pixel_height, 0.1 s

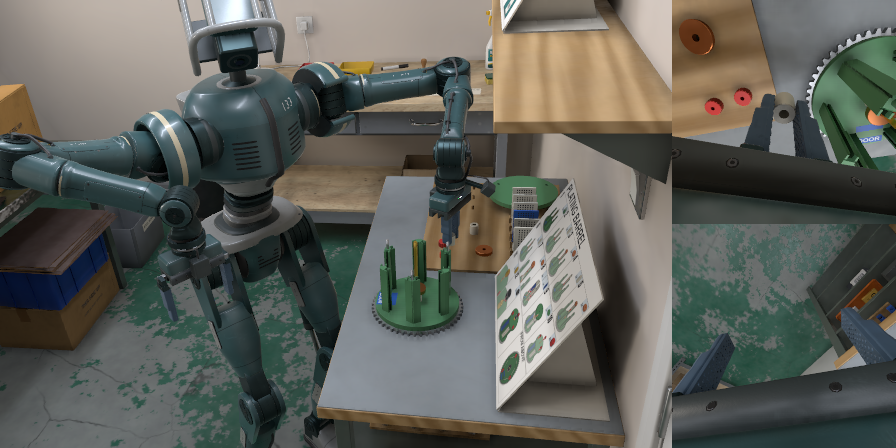R -324 735 1012, 0 100 0, 79 0 62, 110. L 198 791 1274, 0 100 0, -61 0 -79, 21. Base. Camera 905, -4 50 86, 100 8 0

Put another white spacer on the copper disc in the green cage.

R200299170 L441229148500500500479
